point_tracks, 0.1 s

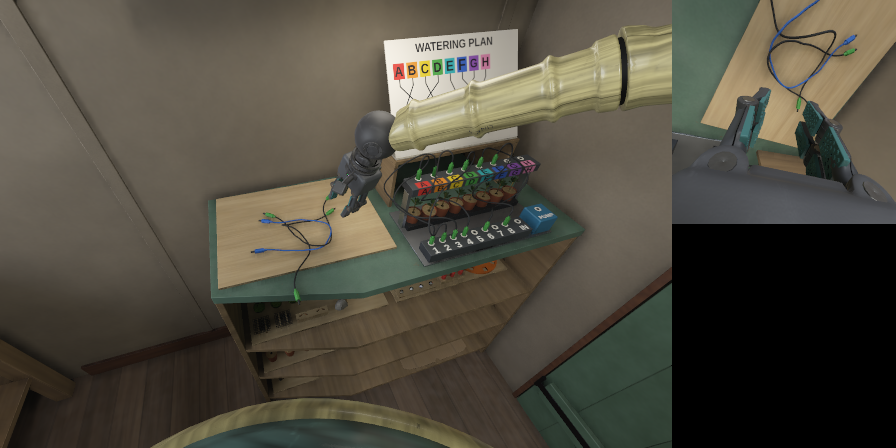R 23 -60 754, -24 45 86, -53 -80 27, 45. Base. Camera 1519, 0 -72 -70
0: (358.7, 170.5, 0.650)
1: (351.1, 209.5, 0.745)
2: (337.1, 189.1, 0.763)
base: (0.000, 0.000, 0.000)

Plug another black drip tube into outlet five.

0: (348.1, 164.7, 0.693)
1: (346.0, 204.9, 0.782)
2: (328.9, 187.4, 0.802)
